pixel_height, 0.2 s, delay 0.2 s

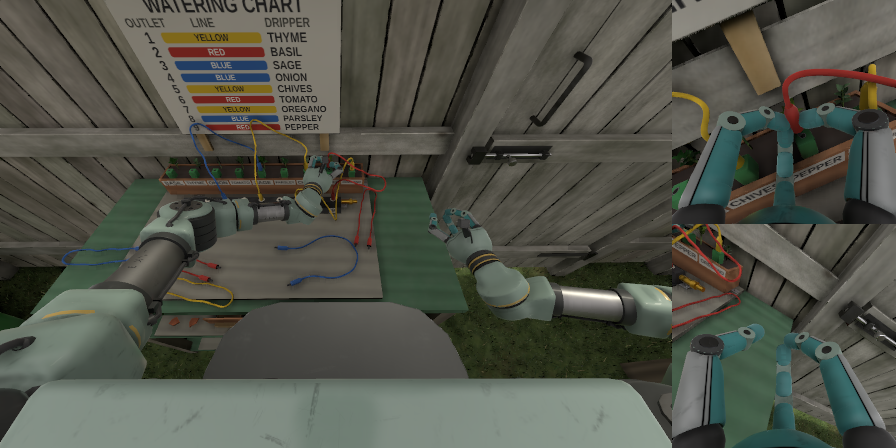R 298 471 380, -10 22 97, 99 1 10, 17, tips 0 -34 147, 8 4 147, -6 3 146. L -39 500 644, 20 10 97, 97 -19 -18, 7, tips 0 25 130, 6 3 132, -3 0 132. Base. Head 0 53. Camera 632, 0 80 60, 100 0 0

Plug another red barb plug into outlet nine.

R446216161500500500499t500500499i499500500m501500499 L324161137499500500510t500492496i479505482m517508482 B500500500 E500500
